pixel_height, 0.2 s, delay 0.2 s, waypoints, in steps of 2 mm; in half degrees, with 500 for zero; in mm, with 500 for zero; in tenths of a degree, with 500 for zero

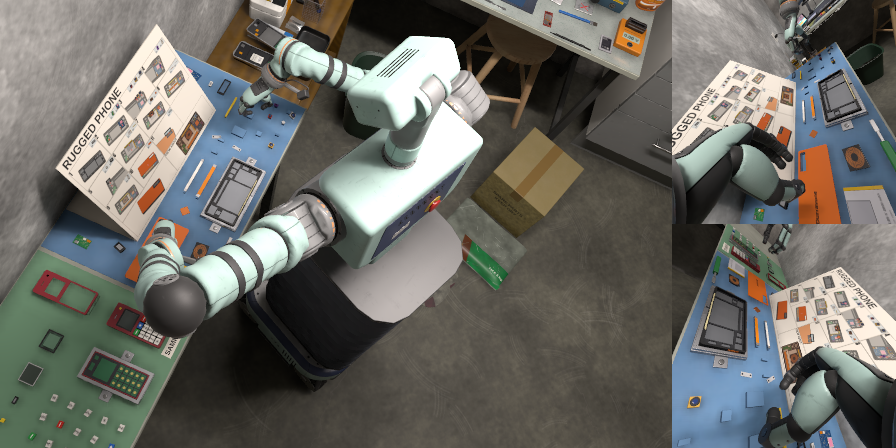R 29 1392 848, 0 100 0, -90 0 -44, 17, tips 13 13 91, 16 48 92, 5 36 62. L -140 1351 467, 0 100 0, 19 0 -98, 25, tips 13 -21 104, 18 -58 105, 4 -58 105. Base. Camera 2297, 16 92 37, 98 -17 0

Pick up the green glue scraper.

R252111452500500500491t501508498i501491496m500501499 L168243473500500500501t500501500i500500500m500500500 B500500500
